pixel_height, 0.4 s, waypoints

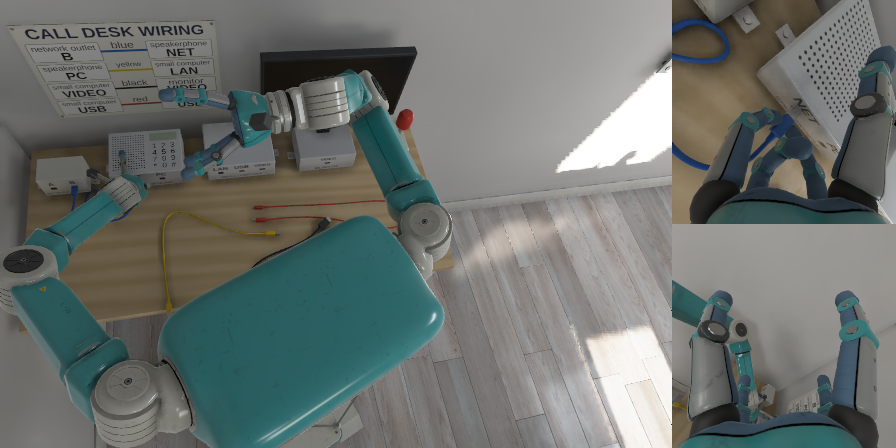R -137 566 411, -95 7 -30, -30 4 95, 126, tips 0 -73 123, 72 0 123, 0 72 123, -72 0 123. L -371 1150 639, -14 81 57, -31 -58 75, 63, tips 0 94 111, 12 0 123, 0 17 79, -10 0 121. Base. Camera 1196, 13 89 44, 99 -15 0

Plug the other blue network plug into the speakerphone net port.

R180130630500500500500 L133186046500500500499t500500500i481500489m500500500r517500490 B500500500
